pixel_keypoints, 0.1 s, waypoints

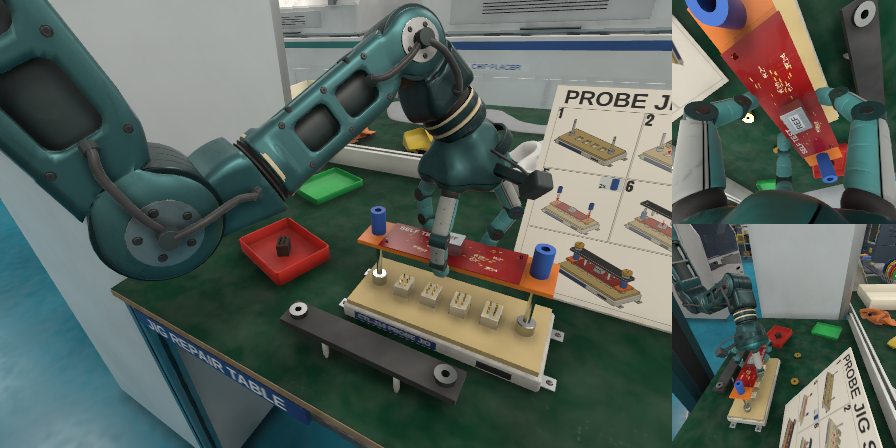R 151 25 475, 8 84 53, -100 5 7, 68, tips 0 -39 151, 42 24 153, -35 20 152. Base. Camera 408, -8 -84 -53

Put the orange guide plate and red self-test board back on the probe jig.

R625401503646530504586533503t500503499i487492498m509502499 B500500500
